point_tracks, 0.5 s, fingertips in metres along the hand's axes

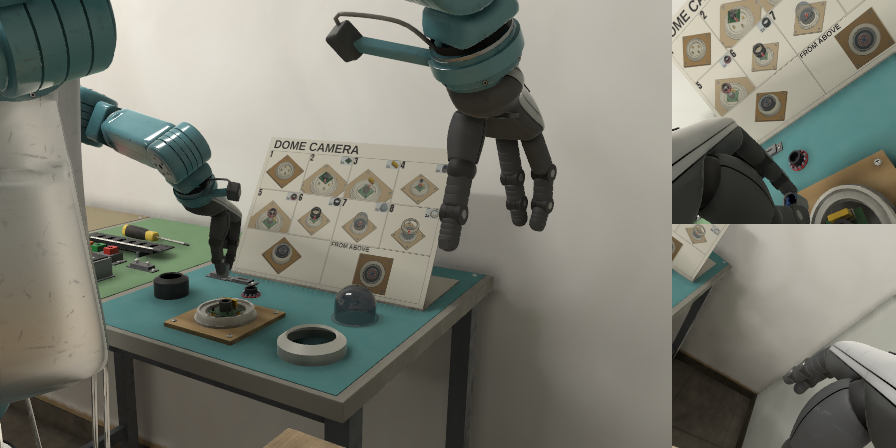R 129 0 522, -1 97 23, 71 -15 68, 96, tips 15 -12 123, 21 106 124, 4 106 125. L -183 67 1032, -2 97 23, -27 21 -94, 3, tips 16 -33 124, 16 -58 126, 7 -44 63. Base. Camera 392, 1 -97 -23
0: (500.0, 75.3, 0.494)
1: (448.9, 234.7, 0.482)
2: (525.0, 213.3, 0.561)
3 thumb: (0.015, -0.012, 0.123)
4 index: (0.021, 0.106, 0.124)
5 middle: (0.004, 0.106, 0.125)
10: (221.9, 191.8, 1.005)
11: (220.6, 265.5, 1.021)
12: (226.8, 261.6, 1.043)
13 thumb: (0.016, -0.033, 0.124)
14 index: (0.016, -0.058, 0.126)
15 middle: (0.007, -0.044, 0.063)
base: (0.000, 0.000, 0.000)

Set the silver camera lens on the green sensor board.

0: (499.8, 75.4, 0.494)
1: (448.6, 234.8, 0.482)
2: (524.7, 213.3, 0.562)
10: (222.3, 211.0, 0.986)
11: (222.4, 285.5, 1.004)
12: (226.2, 281.6, 1.023)
13 thumb: (0.017, -0.045, 0.121)
14 index: (0.018, -0.047, 0.122)
